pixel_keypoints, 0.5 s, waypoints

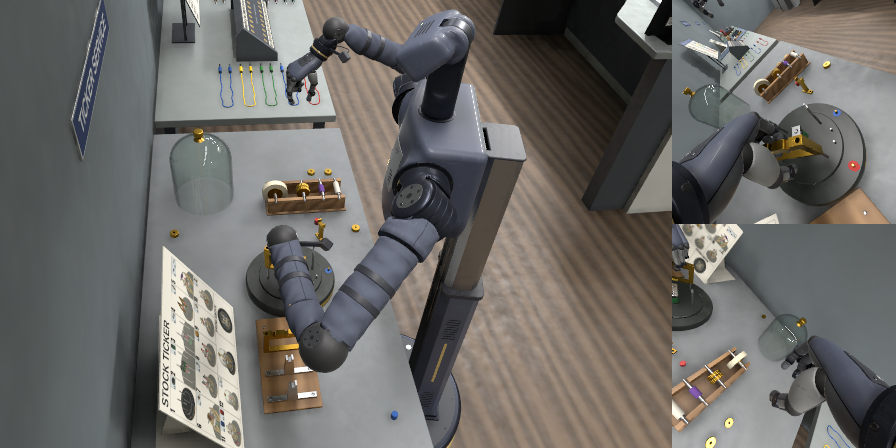R -105 -370 1768, -8 71 70, -90 25 -37, 23, tips 15 21 124, 15 73 125, 7 44 74, -10 40 66, -21 39 59. L -125 103 1561, -9 71 70, 3 71 -71, 16, tips 15 -25 125, 20 -56 122, 1 -58 123, -11 -46 71, -21 -39 59. Base. Camera 1311, 8 -71 -70

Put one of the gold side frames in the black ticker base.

R466258498469312497458314499t500500500i500499500m500500500r500500499l500500500 L450506494447564492451545496t500500500i502493502m504505496r501503500l499500500 B500500501
